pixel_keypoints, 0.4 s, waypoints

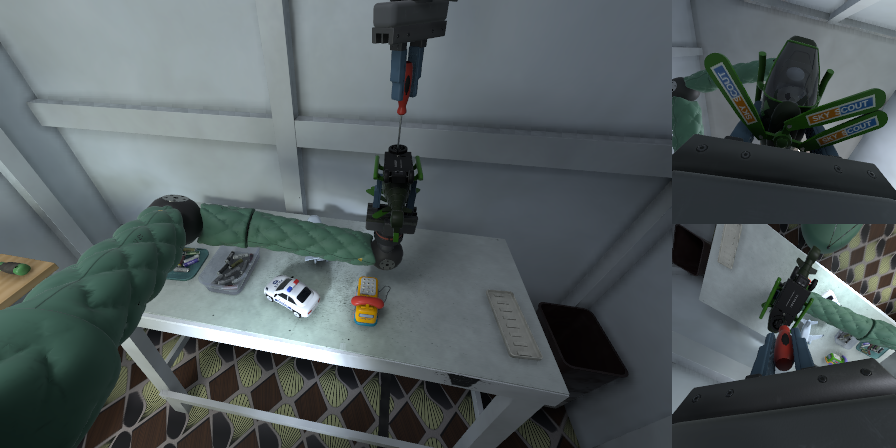R 118 -230 468, 6 78 62, -83 39 -40, 22. L 125 -87 562, -1 -77 -64, -99 -9 12, 57. Base. Head 9 39. Camera 689, 0 -77 -64

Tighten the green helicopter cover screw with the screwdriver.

R575165503568297501568302503 L552502499542434497576437500 B500500499 E502497
